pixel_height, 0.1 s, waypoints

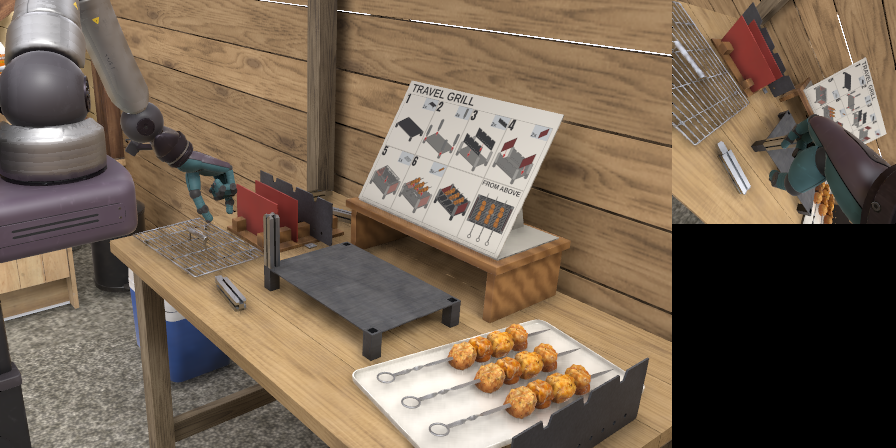R -225 504 1329, 29 94 -19, 64 -4 76, 23, tips 15 20 125, 15 73 126, 6 43 74, -10 40 66, -21 39 59. Base. Camera 686, 1 37 93, 100 -2 0

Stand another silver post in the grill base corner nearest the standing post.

R231242131519527519501m500500499r500500500l500500500 B500500500
